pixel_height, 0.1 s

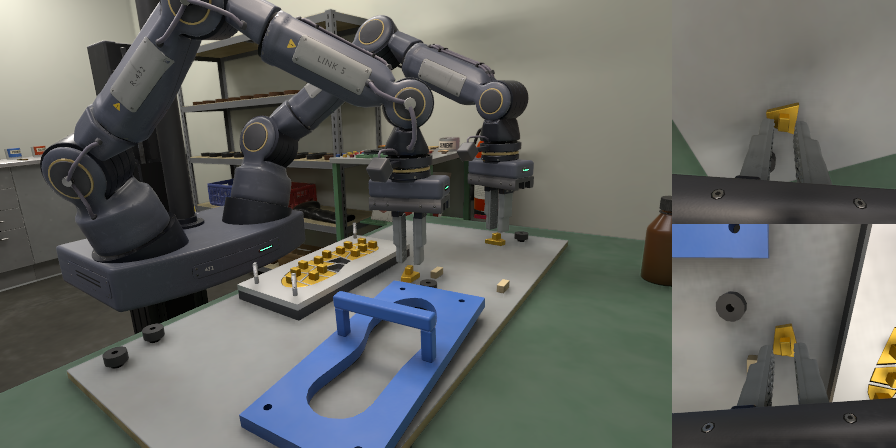R 101 214 603, 1 100 0, -87 1 49, 17. L 291 215 750, 0 100 0, -45 1 89, 17. Base. Camera 266, -2 25 97, 100 6 0

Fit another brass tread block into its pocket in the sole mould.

R409256048 L496223051 B500500500
